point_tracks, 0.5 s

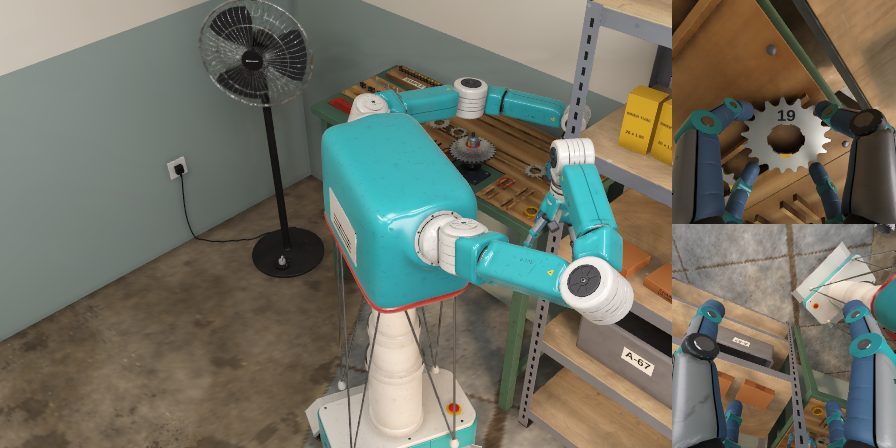R 462 35 1479, 6 77 64, -31 -59 74, 126, tips 0 -73 123, 72 0 123, 0 72 123, -72 0 123. L 654 -118 2019, 7 77 64, 71 41 -57, 76, tips 0 45 123, 44 0 123, 0 -44 123, -45 0 123. Base. Camera 1263, -7 -77 -64
0: (563.8, 194.3, 1.402)
1: (575.3, 261.8, 1.424)
2: (537.3, 219.1, 1.533)
3: (0.000, -0.073, 0.123)
4: (0.072, 0.000, 0.123)
5: (0.000, 0.072, 0.123)
6: (-0.072, 0.000, 0.123)
10: (569.8, 146.6, 1.942)
11: (578.9, 188.1, 1.991)
12: (548.9, 175.3, 2.046)
13: (0.000, 0.045, 0.123)
14: (0.044, 0.000, 0.123)
15: (0.000, -0.044, 0.123)
16: (-0.045, 0.000, 0.123)
base: (0.000, 0.000, 0.000)

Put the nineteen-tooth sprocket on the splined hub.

0: (563.7, 194.3, 1.402)
1: (575.3, 261.7, 1.425)
2: (537.3, 219.0, 1.533)
10: (569.7, 147.4, 1.944)
11: (574.3, 186.9, 2.001)
12: (553.0, 177.8, 2.040)
13: (0.000, 0.032, 0.121)
14: (0.028, 0.000, 0.121)
15: (0.000, -0.028, 0.121)
16: (-0.027, 0.000, 0.121)
